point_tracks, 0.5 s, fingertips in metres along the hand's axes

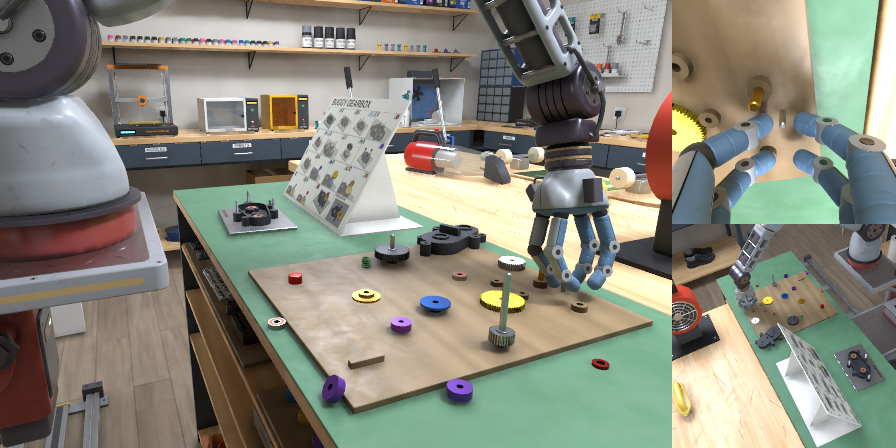R 328 75 672, 6 100 2, 97 -7 23, 16, tips 19 -16 147, 18 16 147, -18 16 147, -18 -16 146. Base. Camera 289, 0 -96 -27
0: (568.5, 190.2, 0.670)
1: (561.5, 278.3, 0.668)
2: (584.1, 275.9, 0.677)
3 thumb: (0.019, -0.016, 0.147)
4 index: (0.018, 0.016, 0.147)
5 middle: (-0.018, 0.016, 0.147)
6 ring: (-0.018, -0.016, 0.146)
base: (0.000, 0.000, 0.000)

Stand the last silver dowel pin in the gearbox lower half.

0: (568.5, 190.1, 0.670)
1: (566.7, 277.6, 0.670)
2: (579.1, 276.3, 0.675)
3 thumb: (0.019, -0.007, 0.147)
4 index: (0.018, 0.007, 0.147)
5 middle: (-0.018, 0.007, 0.147)
6 ring: (-0.018, -0.007, 0.147)
